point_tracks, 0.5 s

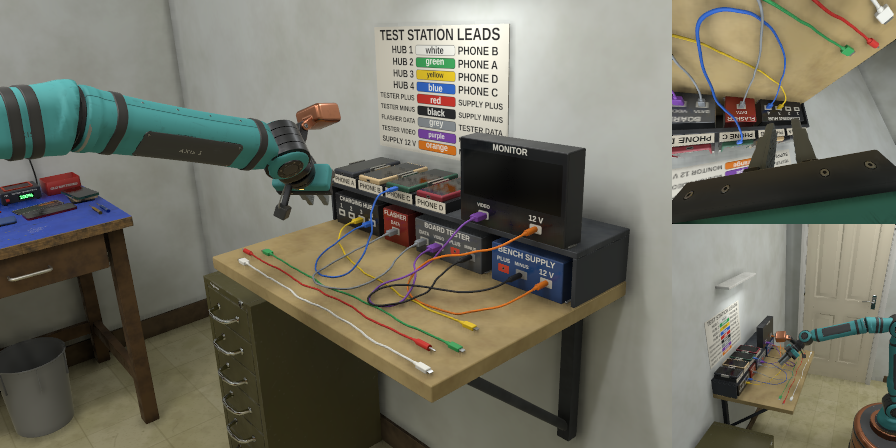R -38 -52 1323, 26 35 90, -96 -2 28, 22. Camera 535, -7 -94 -33
0: (298.8, 173.5, 1.215)
1: (326.3, 197.9, 1.317)
2: (307.1, 197.7, 1.329)

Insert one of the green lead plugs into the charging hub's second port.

0: (295.0, 179.0, 1.250)
1: (303.0, 202.4, 1.364)
2: (283.5, 204.7, 1.358)
